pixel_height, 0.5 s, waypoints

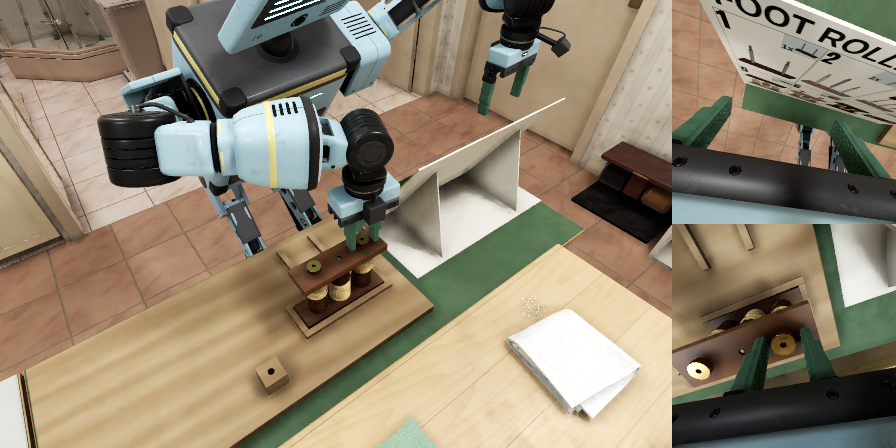R 35 542 508, 0 100 1, 89 -1 46, 36. L 350 450 832, 0 100 0, -77 0 -64, 110. Base. Camera 702, -2 71 71, 100 2 0

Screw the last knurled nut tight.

R361238159500376500500 L499098252 B500500500
